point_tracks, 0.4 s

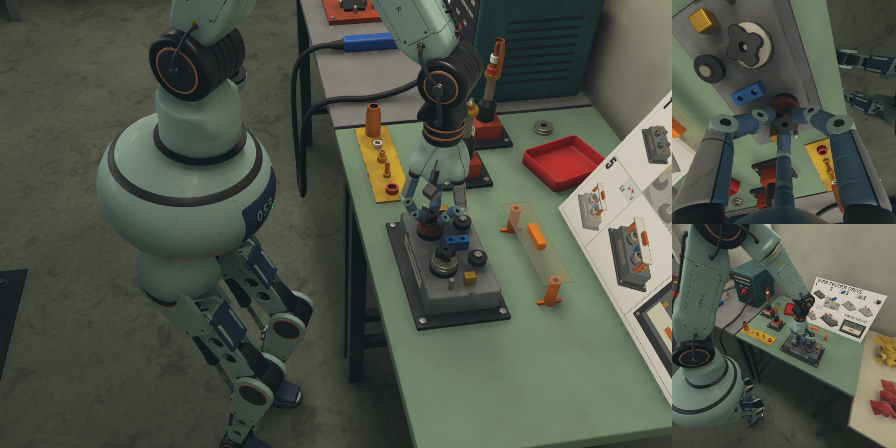R 157 -19 1097, 0 74 68, -70 -48 52, 22, tips 0 -20 147, 15 9 145, -18 10 146. Base. Camera 828, 0 -73 -68
0: (439.4, 151.4, 1.016)
1: (442.1, 217.4, 1.086)
2: (421.8, 205.2, 1.108)
3: (0.000, -0.020, 0.147)
4: (0.015, 0.009, 0.145)
5: (-0.018, 0.010, 0.146)
base: (0.000, 0.000, 0.000)

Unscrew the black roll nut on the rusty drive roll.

0: (438.8, 151.4, 1.016)
1: (438.6, 214.8, 1.091)
2: (424.1, 207.7, 1.104)
3: (0.000, -0.011, 0.143)
4: (0.009, 0.005, 0.142)
5: (-0.008, 0.004, 0.142)
